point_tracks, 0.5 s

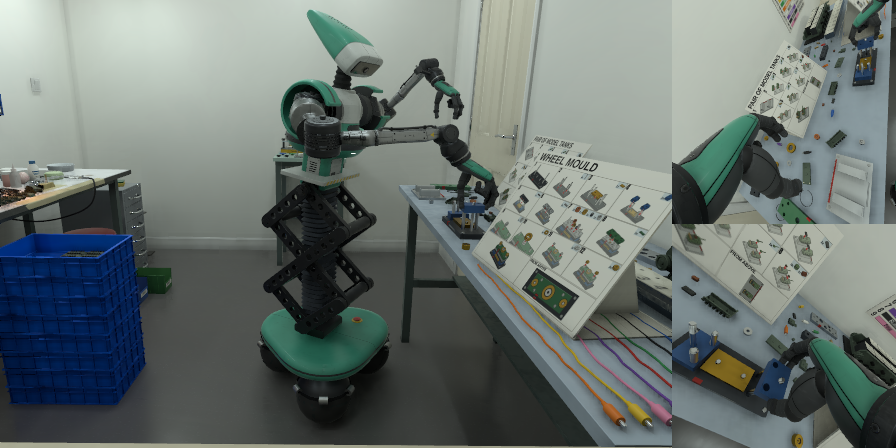R 393 -56 1260, -2 96 28, 100 1 1, 52, tips 15 11 124, 24 78 125, 7 78 126, -11 43 56, -22 41 51. L 435 -427 1752, -1 97 26, -71 -19 68, 68, tips 15 -5 124, 24 -89 125, 6 -89 125, -10 -40 66, -21 -39 60. Base. Camera 1164, 2 -97 -26
0: (478.3, 161.0, 1.226)
1: (461.2, 203.1, 1.259)
2: (486.4, 203.4, 1.260)
3: (0.015, 0.011, 0.124)
4: (0.024, 0.078, 0.125)
5: (0.007, 0.078, 0.126)
6: (-0.011, 0.043, 0.056)
7: (-0.022, 0.041, 0.051)
10: (447.6, 82.7, 1.721)
11: (435.6, 114.4, 1.782)
12: (455.3, 114.9, 1.722)
13: (0.015, -0.005, 0.124)
14: (0.024, -0.089, 0.125)
15: (0.006, -0.089, 0.125)
16: (-0.010, -0.040, 0.066)
17: (-0.021, -0.039, 0.060)
base: (0.000, 0.000, 0.000)

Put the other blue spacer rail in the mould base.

0: (476.6, 179.0, 1.239)
1: (462.3, 220.2, 1.273)
2: (482.1, 220.4, 1.273)
3: (0.018, 0.049, 0.114)
4: (0.022, 0.058, 0.121)
5: (0.005, 0.059, 0.120)
6: (-0.010, 0.043, 0.056)
10: (447.4, 82.7, 1.722)
11: (435.5, 114.4, 1.782)
12: (455.2, 114.8, 1.723)
14: (0.024, -0.088, 0.125)
17: (-0.021, -0.039, 0.059)
